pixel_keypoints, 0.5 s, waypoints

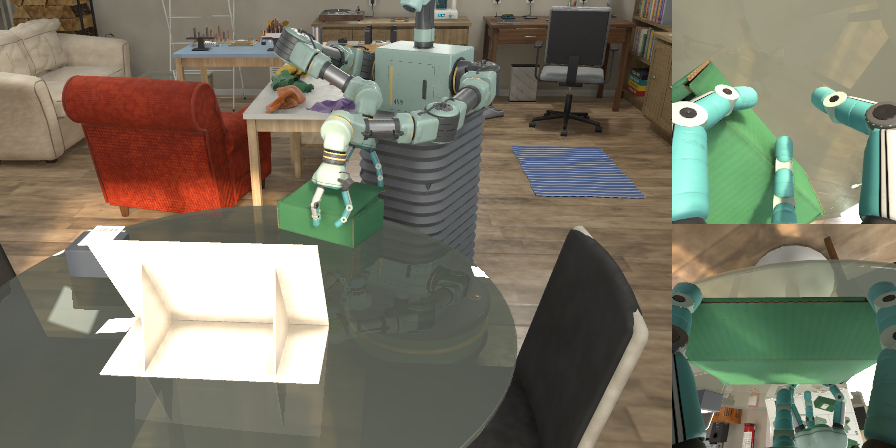R 49 -132 1867, -18 98 11, 47 18 -86, 142, tips 0 -81 147, 71 41 147, -71 41 146. L -30 -11 1670, -16 96 21, -52 10 -85, 54, tips 0 35 146, 30 -17 147, -30 -17 146. Base. Camera 762, -2 -91 -41

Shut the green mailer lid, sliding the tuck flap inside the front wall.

R524368500504424501531434501t500499499i499500500m500500500 L495425500479494498496490502t500500500i499497500m500500500 B500500500
